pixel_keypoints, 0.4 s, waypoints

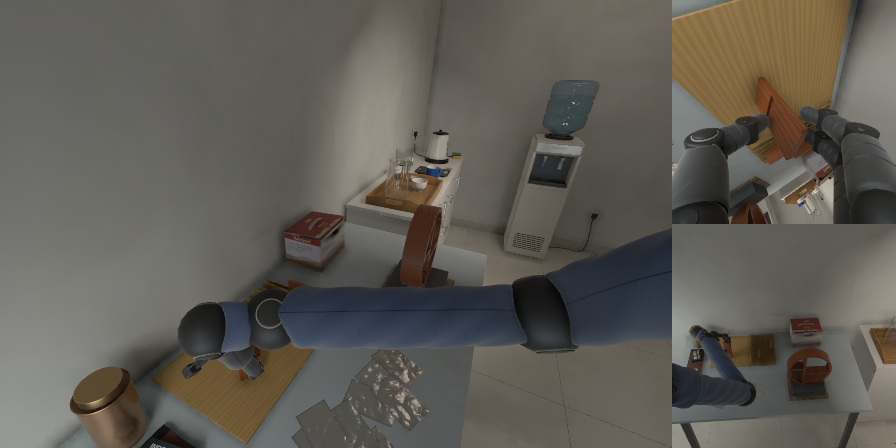R -208 275 671, -7 45 89, -64 -71 31, 39, tips 0 -31 176, 15 30 178, -15 31 178. Base. Camera 657, 0 -89 -45

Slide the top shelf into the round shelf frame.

R413661510414693499404656496t500500500i500500500m500500501 B500500500
